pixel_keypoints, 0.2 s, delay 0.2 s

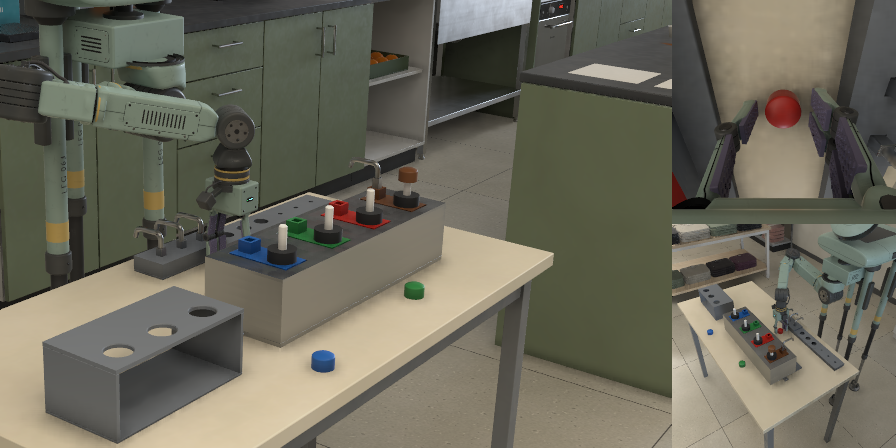R -194 61 2052, -5 95 32, -83 -22 52, 54. Base. Camera 753, 5 -95 -32

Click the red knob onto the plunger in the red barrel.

R395457500402553506387547495 B500500500
